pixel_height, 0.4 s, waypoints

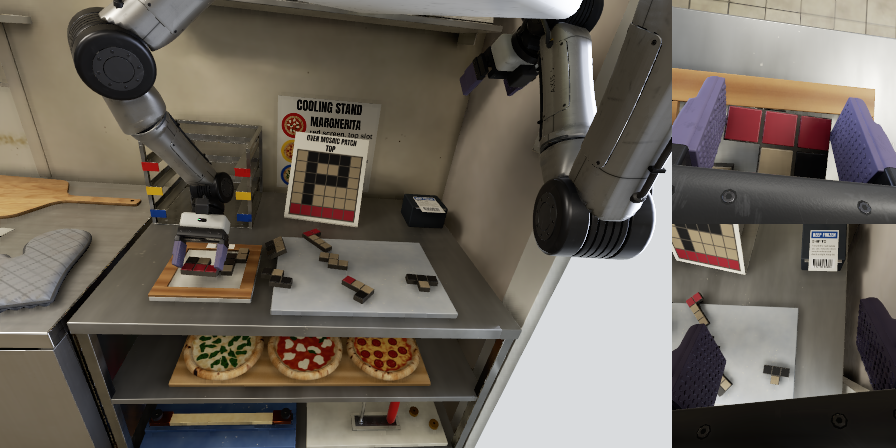R 314 45 731, -16 67 72, 97 -5 26, 94. L -253 440 598, 1 69 -72, -100 0 -2, 75. Base. Camera 516, 4 47 88, 100 -9 0

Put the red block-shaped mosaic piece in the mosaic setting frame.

R488083471 L195268061500494500489 B500500500
